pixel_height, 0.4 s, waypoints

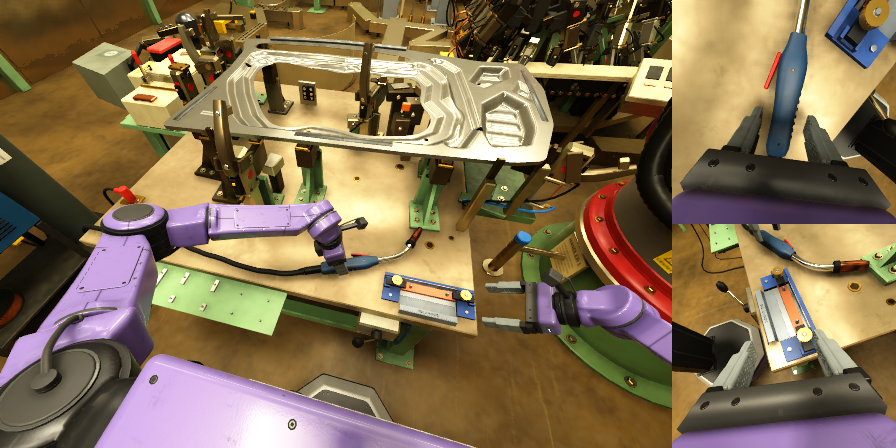R 370 607 217, -68 67 30, 41 0 91, 80. L 14 659 364, 23 97 3, 17 -1 -99, 58. Base. Head 14 53. Camera 705, 0 80 60, 100 0 0

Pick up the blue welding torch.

R490304098500500500500 L341265015500500505500 B500500500
